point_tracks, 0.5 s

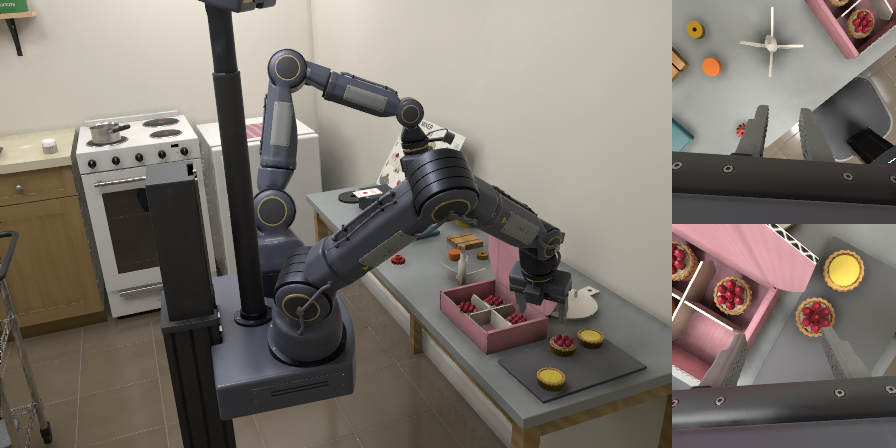R 434 185 1281, 27 72 64, 82 19 -55, 73. L 233 -68 1564, 24 93 28, -43 36 -83, 30. Base. Camera 786, -5 -92 -38
0: (538.3, 273.0, 1.204)
1: (519.6, 305.2, 1.307)
2: (563.8, 316.9, 1.256)
10: (416.3, 151.4, 1.530)
11: (422.7, 199.5, 1.544)
12: (428.6, 193.2, 1.585)
base: (0.000, 0.000, 0.000)

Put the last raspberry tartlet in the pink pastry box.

0: (565.6, 294.1, 1.210)
1: (540.7, 324.0, 1.313)
2: (586.9, 332.4, 1.275)
10: (416.4, 151.3, 1.530)
11: (422.8, 199.5, 1.544)
12: (428.7, 193.2, 1.585)
